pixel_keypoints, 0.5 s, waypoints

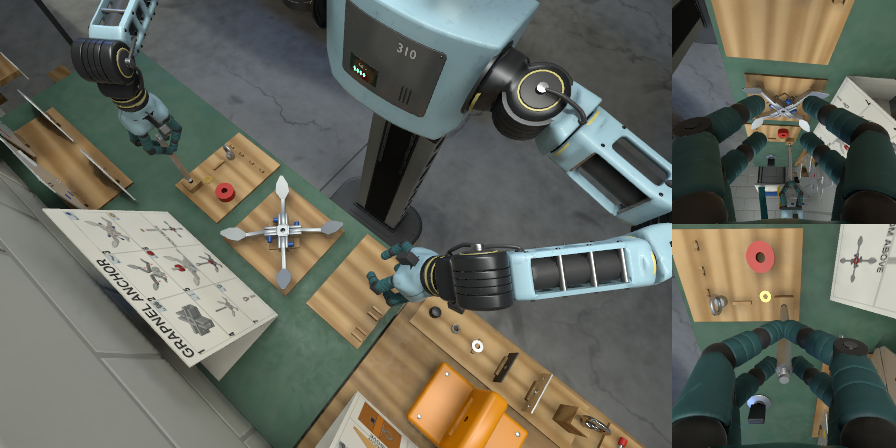R -381 -178 749, -3 39 92, -65 69 -31, 0, tips 19 -5 129, 19 5 130, -19 13 131, -19 -13 130. L 93 89 621, -40 9 91, -58 74 -33, 30, tips 18 23 131, 19 -23 131, -19 -24 131, -19 23 131. Base. Camera 843, 3 -38 -92

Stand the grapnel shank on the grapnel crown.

R338333425363386438359398435t500516490i500474483m500470483r500529483 L591575500i500500500m500500500r500500500
